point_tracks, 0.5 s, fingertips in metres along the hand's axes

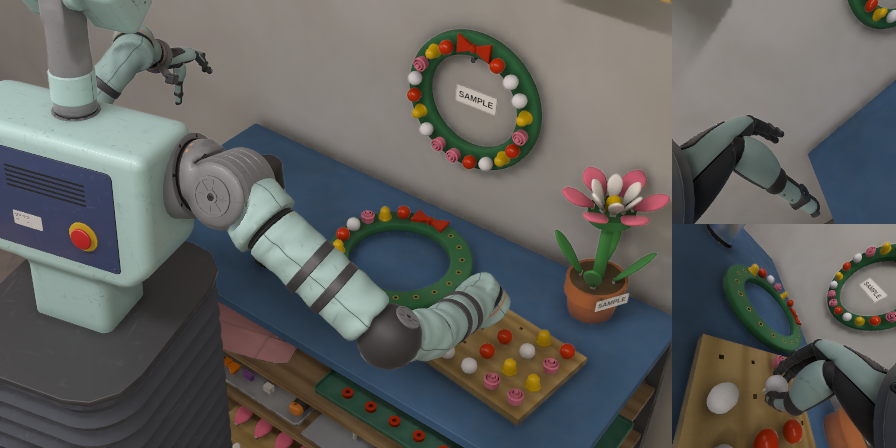R 235 179 1798, 9 70 71, -5 -71 70, 18, tips 13 22 104, 20 53 106, 5 53 105. L -293 -286 2026, 14 62 78, -53 71 -47, 81, tips 13 10 103, 18 -89 104, 3 -90 105. Base. Camera 2021, 0 -78 -63
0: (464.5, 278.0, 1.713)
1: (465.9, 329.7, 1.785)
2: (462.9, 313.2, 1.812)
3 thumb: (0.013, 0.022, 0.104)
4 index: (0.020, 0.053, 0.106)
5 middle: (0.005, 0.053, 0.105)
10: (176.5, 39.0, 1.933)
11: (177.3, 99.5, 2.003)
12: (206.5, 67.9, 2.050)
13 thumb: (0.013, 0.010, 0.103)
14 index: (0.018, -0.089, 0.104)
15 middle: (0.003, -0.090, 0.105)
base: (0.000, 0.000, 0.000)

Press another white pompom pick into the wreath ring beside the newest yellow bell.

0: (445.2, 232.2, 1.755)
1: (446.1, 280.2, 1.835)
2: (441.2, 271.7, 1.850)
3 thumb: (0.014, 0.039, 0.099)
4 index: (0.018, 0.042, 0.102)
5 middle: (0.005, 0.045, 0.102)
10: (176.5, 39.0, 1.934)
11: (177.4, 99.5, 2.003)
12: (206.5, 67.9, 2.051)
